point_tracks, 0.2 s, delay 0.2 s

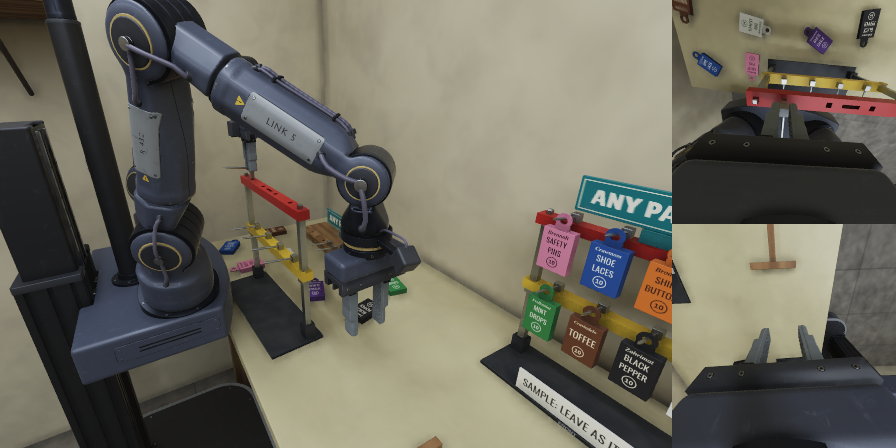R 44 145 528, 2 92 38, -85 22 -48, 40. L -219 -150 901, 1 93 37, 54 31 -78, 13. Base. Camera 559, -2 -92 -38
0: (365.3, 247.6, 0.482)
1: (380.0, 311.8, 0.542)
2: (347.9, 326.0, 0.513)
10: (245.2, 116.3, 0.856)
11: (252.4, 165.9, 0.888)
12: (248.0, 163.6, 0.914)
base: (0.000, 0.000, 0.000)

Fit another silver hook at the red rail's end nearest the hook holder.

0: (365.3, 247.6, 0.482)
1: (380.0, 311.9, 0.542)
2: (348.0, 326.0, 0.513)
10: (245.8, 120.8, 0.860)
11: (251.9, 169.5, 0.897)
12: (249.2, 168.1, 0.912)
